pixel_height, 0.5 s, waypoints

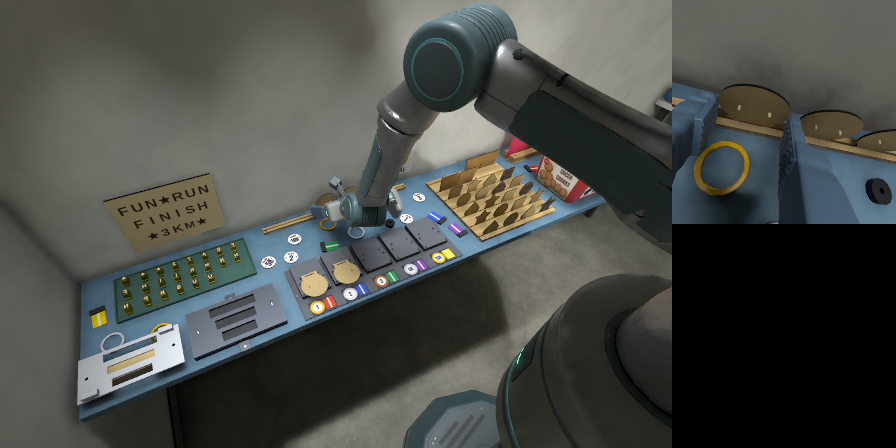R 8 698 728, -22 64 74, 94 -7 35, 60. Base. Camera 733, 0 73 68, 100 0 0

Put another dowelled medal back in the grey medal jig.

R338195073502489489494
